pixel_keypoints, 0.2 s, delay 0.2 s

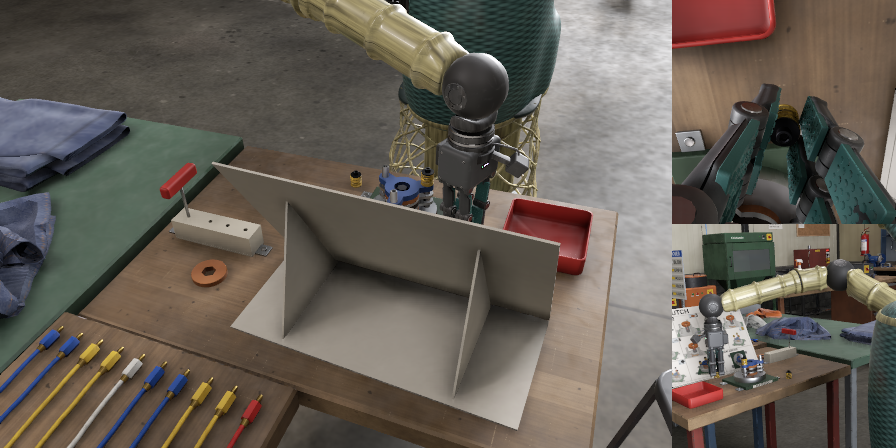R 201 -4 941, 6 78 62, -72 47 -52, 18. Camera 658, -7 -78 -62

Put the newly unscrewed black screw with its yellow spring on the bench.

R633427521631515514623523525
